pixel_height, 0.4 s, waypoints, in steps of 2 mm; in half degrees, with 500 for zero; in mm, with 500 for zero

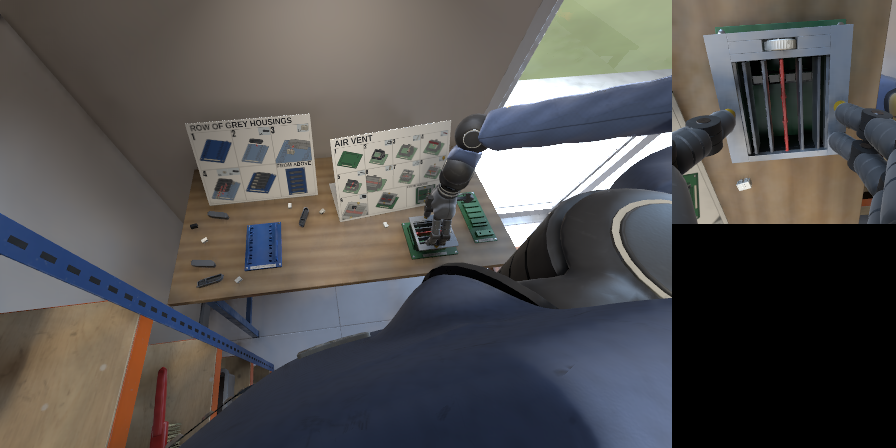R 316 793 491, 1 100 -4, 0 -4 -100, 91, tips 0 -57 176, 15 57 177, -15 56 178. Camera 1721, 0 84 53, 100 0 0

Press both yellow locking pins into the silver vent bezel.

R431224471500500501497t500502501i500497502m500501500
